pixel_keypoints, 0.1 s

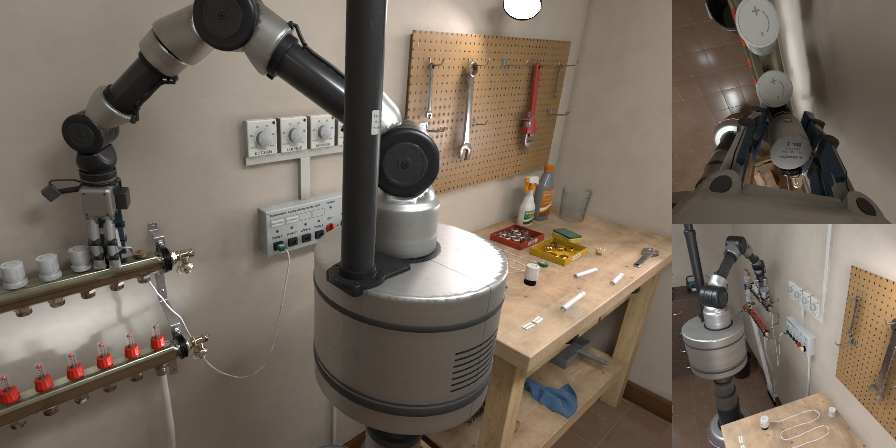R -466 58 897, -11 88 46, -20 -47 86, 48. Camera 689, 2 -93 -36

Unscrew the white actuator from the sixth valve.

R267462500272551506278529496
